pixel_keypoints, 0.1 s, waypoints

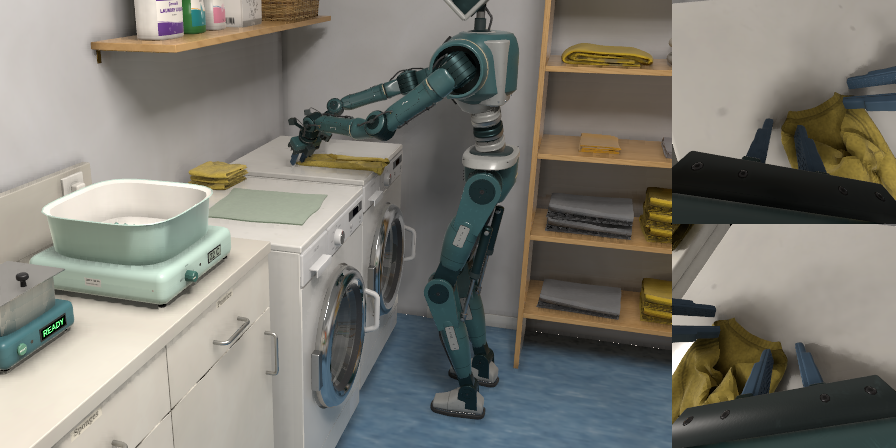R -111 -277 2924, -52 85 -1, -38 -22 90, 32. L -143 -237 2800, -31 58 75, 81 -25 53, 31. Base. Camera 703, 0 -95 -32

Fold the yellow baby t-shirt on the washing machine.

R487355500473395502469392499 L470373500466403499456406501 B500500500
